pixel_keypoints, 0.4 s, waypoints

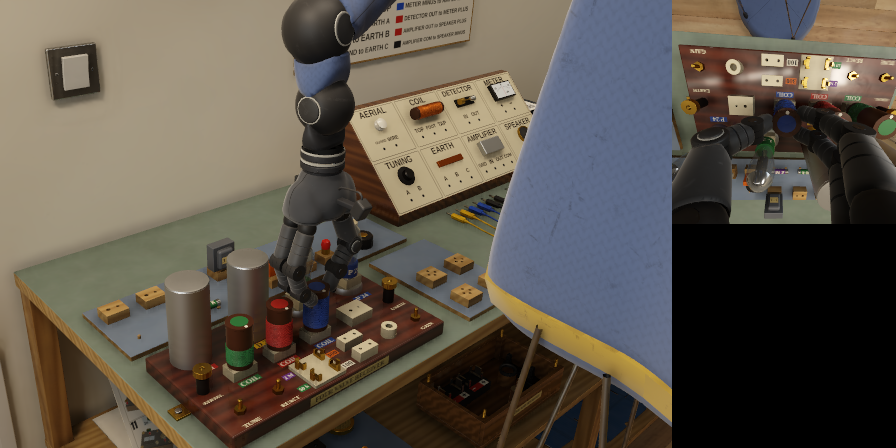R -27 86 1078, -5 91 41, -74 25 -63, 25, tips 0 -24 175, 15 26 177, -15 23 178. Base. Camera 670, 4 -89 -44

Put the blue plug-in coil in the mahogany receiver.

R484478502488587498473598506t500535482i500470488m500472488 B500500500
